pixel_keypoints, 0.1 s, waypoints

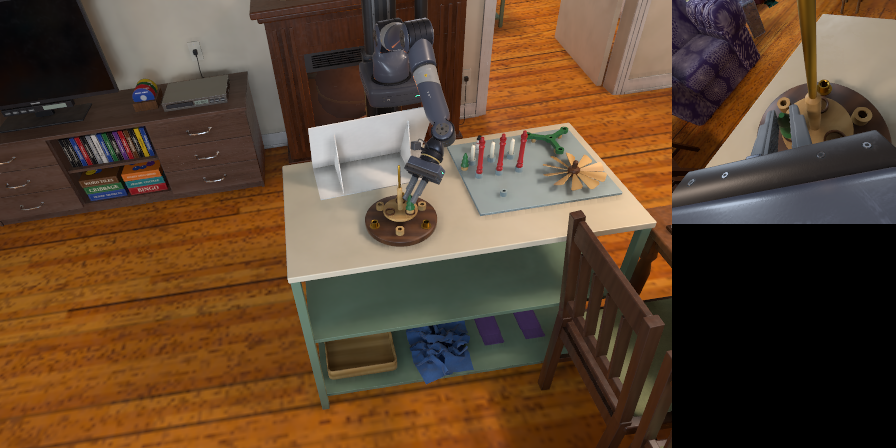R 227 -80 1548, -46 88 -5, -76 -37 54, 17. Base. Camera 1112, -11 -74 -67

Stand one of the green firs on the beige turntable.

R591409503576461505570458499 B500501500
